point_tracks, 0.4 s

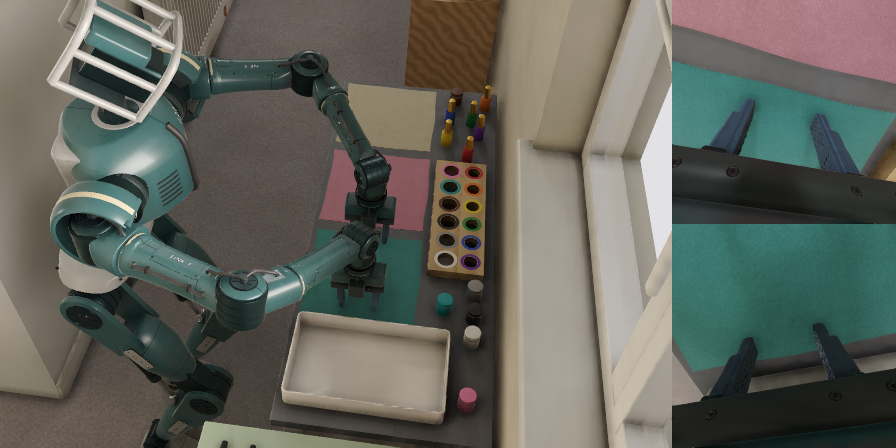R 47 170 1685, 0 66 75, 99 11 -10, 60. L 78 29 1817, 1 66 75, 99 10 -10, 60. Base. Camera 1399, 0 -67 -75
0: (357.9, 267.0, 1.596)
1: (338.7, 299.4, 1.689)
2: (375.3, 303.9, 1.681)
10: (369.9, 200.1, 1.727)
11: (385.5, 237.1, 1.813)
12: (351.4, 233.5, 1.821)
base: (0.000, 0.000, 0.000)

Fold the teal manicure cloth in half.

0: (358.4, 269.1, 1.601)
1: (339.2, 301.2, 1.694)
2: (375.7, 305.7, 1.686)
10: (369.8, 201.9, 1.731)
11: (385.3, 238.7, 1.817)
12: (351.4, 235.1, 1.825)
